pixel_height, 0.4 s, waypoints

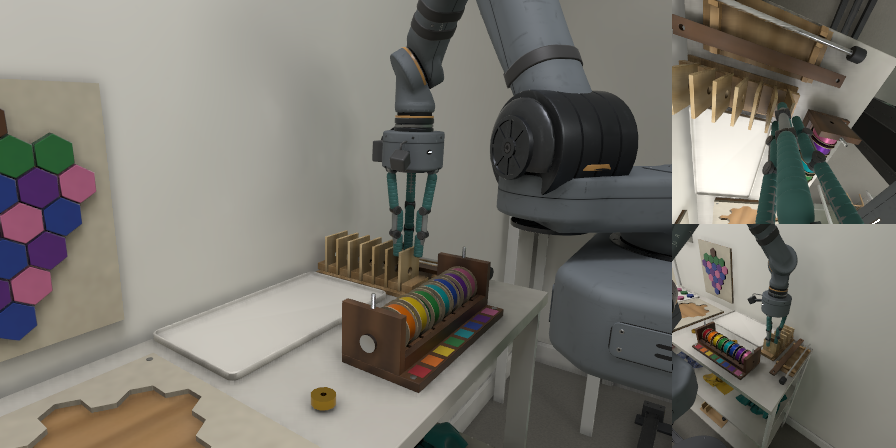R 126 228 792, -1 100 1, 93 0 37, 24. Base. Camera 308, 0 23 97, 100 0 0

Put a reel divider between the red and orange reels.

R407246080500500499482
